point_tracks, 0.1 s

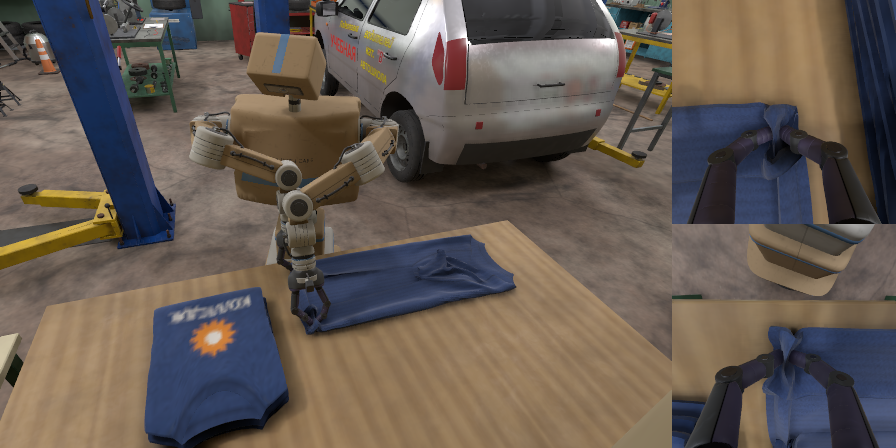R -125 135 1130, -1 84 55, 96 -14 22, 1, tips 0 -6 143, 0 11 143. L -66 253 971, 9 97 21, -96 14 -22, 3, tips 0 2 143, 0 -18 144. Base. Camera 1574, 2 -81 -59
0: (291.4, 235.0, 1.064)
1: (290.3, 267.9, 1.128)
2: (297.2, 266.8, 1.133)
3: (0.000, -0.006, 0.143)
4: (0.000, 0.011, 0.143)
10: (304.6, 276.4, 0.947)
11: (305.4, 320.8, 0.969)
12: (314.0, 319.0, 0.974)
13: (0.000, 0.002, 0.143)
14: (0.000, -0.018, 0.144)
base: (0.000, 0.000, 0.000)

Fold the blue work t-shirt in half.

0: (291.3, 234.6, 1.063)
1: (290.3, 267.5, 1.127)
2: (296.8, 266.4, 1.131)
3: (0.000, 0.016, 0.130)
4: (0.000, -0.022, 0.123)
10: (305.2, 275.5, 0.946)
11: (305.9, 320.0, 0.968)
12: (313.4, 318.6, 0.972)
13: (0.000, -0.021, 0.129)
14: (0.000, 0.017, 0.125)
